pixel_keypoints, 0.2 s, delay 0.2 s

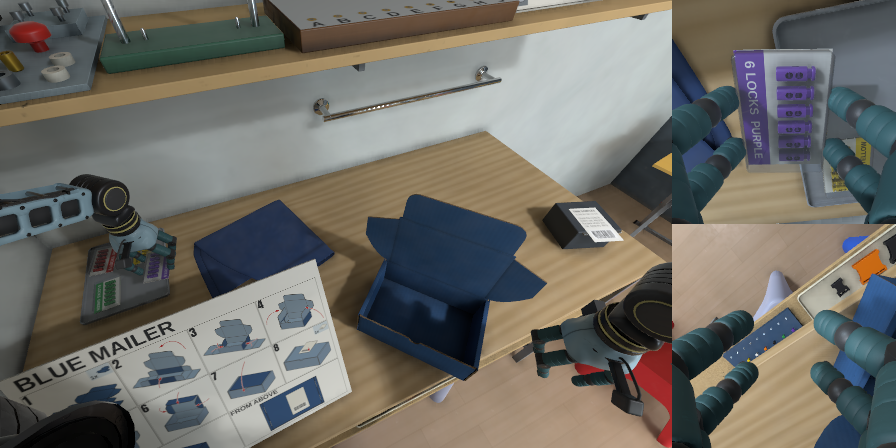R 366 229 491, 0 66 75, -97 -18 16, 35, tips 19 -25 131, 19 25 131, -19 26 131, -19 -25 131. L -425 88 708, -1 63 77, -97 17 -15, 50, tips 19 33 131, 19 -33 131, -19 -32 131, -19 33 131. Base. Camera 1496, 0 -66 -75

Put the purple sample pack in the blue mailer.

R771666501737712502705700500t500501499i500500500m500500500r500500500 L346508441358549469380556444t500490498i500517496m500518496r500483497 B500500500
